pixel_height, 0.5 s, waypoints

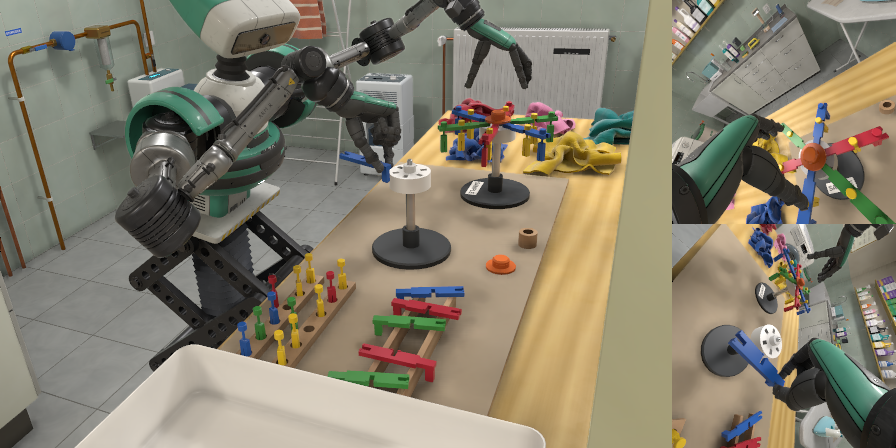R 57 411 1067, 29 91 -30, 73 -1 68, 2, tips 15 34 124, 16 57 126, 6 45 63, -10 42 56, -22 42 51. L 324 373 1401, 0 100 -1, -97 0 25, 96, tips 15 12 123, 21 -106 124, 4 -106 125, -13 -107 122, -28 -104 102. Base. Camera 640, -3 44 90, 100 7 0

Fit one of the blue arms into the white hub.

R397138237502513502498t501513496i502488496m500500500r500500500l500500500 L496082266500500500500
